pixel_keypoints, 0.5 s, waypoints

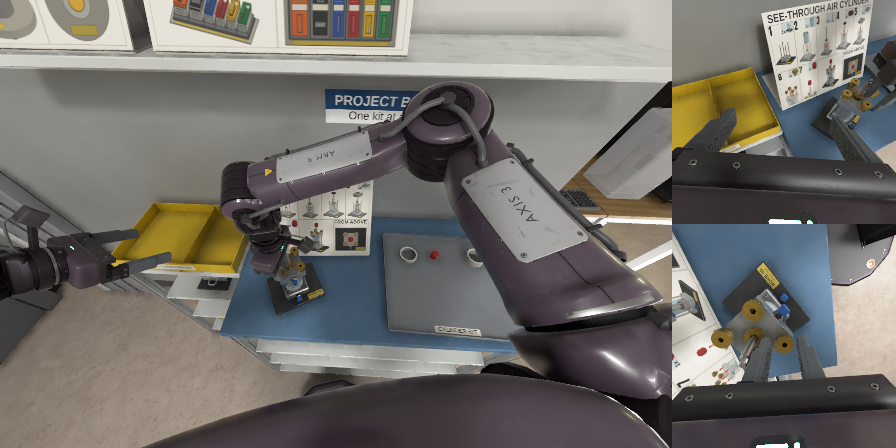R -141 118 574, 1 65 76, -19 75 -64, 30. L -403 46 478, 42 -16 89, 86 39 -33, 110. Base. Camera 703, 0 -65 -76

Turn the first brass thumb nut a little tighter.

R433532529447559523440584525 L228556501
